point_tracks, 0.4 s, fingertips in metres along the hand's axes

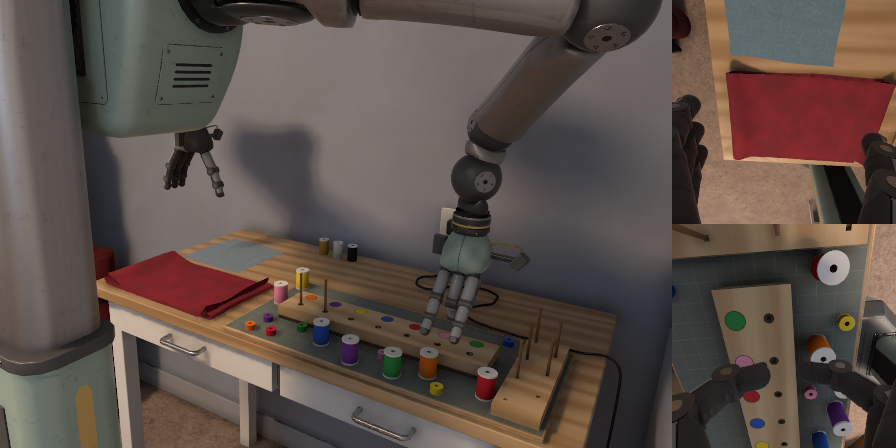R 207 153 899, -4 96 26, -51 21 -83, 19, tips 0 -19 129, 23 101 131, 0 18 130, -23 102 129. L -335 -91 1297, -3 96 28, 85 18 -50, 126, tips 0 76 145, 23 -74 147, 0 -74 147, -23 -74 147. Base. Camera 501, 3 -96 -28
0: (467.4, 246.3, 0.867)
1: (463.4, 311.1, 0.915)
2: (455.8, 319.3, 0.882)
3 thumb: (0.000, -0.019, 0.129)
4 index: (0.023, 0.101, 0.131)
5 middle: (0.000, 0.018, 0.130)
6 ring: (-0.023, 0.102, 0.129)
10: (193.3, 134.7, 1.264)
11: (217.8, 189.5, 1.260)
12: (174.0, 180.9, 1.334)
13 thumb: (0.000, 0.076, 0.145)
14 index: (0.023, -0.074, 0.147)
15 middle: (0.000, -0.074, 0.147)
16 ring: (-0.023, -0.074, 0.147)
base: (0.000, 0.000, 0.000)

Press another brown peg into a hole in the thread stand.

0: (523.3, 258.8, 0.820)
1: (516.0, 326.0, 0.869)
2: (510.0, 335.6, 0.836)
3 thumb: (0.000, -0.020, 0.129)
4 index: (0.023, 0.103, 0.128)
6 ring: (-0.023, 0.102, 0.130)
10: (193.3, 134.6, 1.264)
11: (217.8, 189.4, 1.261)
12: (174.0, 180.9, 1.334)
